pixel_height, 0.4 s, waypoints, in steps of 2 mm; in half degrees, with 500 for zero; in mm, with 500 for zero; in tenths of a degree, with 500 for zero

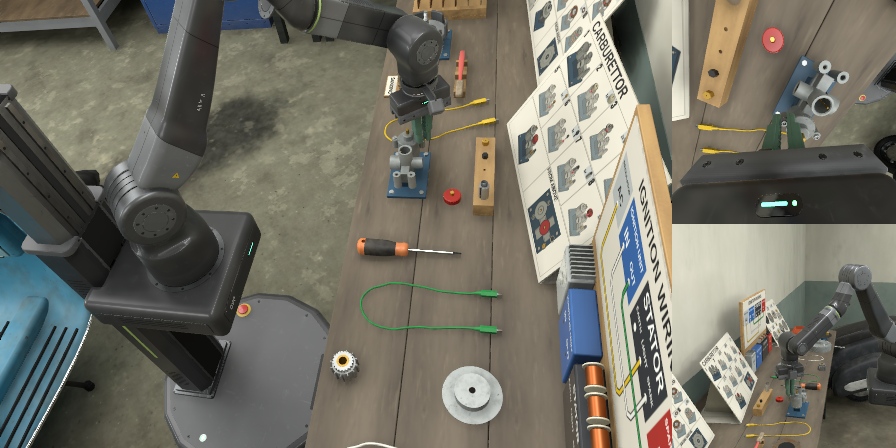R 36 814 841, 0 100 0, -93 0 -36, 8. Base. Camera 1732, -14 78 61, 98 18 0

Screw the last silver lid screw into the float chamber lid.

R420134459500584500515 B500500500
